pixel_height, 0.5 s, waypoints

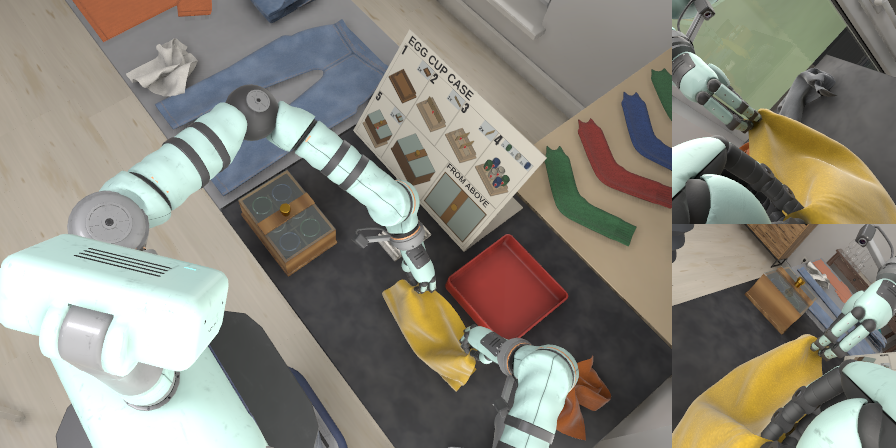R 249 1065 249, -2 100 2, -59 -3 80, 0, tips 13 36 102, 18 46 104, 3 45 104. L 151 1064 382, 2 100 -3, -62 4 78, 0, tips 12 -37 102, 16 -48 105, 3 -46 104. Base. Camera 1228, 0 90 43, 100 0 0

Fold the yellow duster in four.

R456364132500500500500t501511495i499492497m500499500 L400297131500500500500t503489495i500512495m500503499
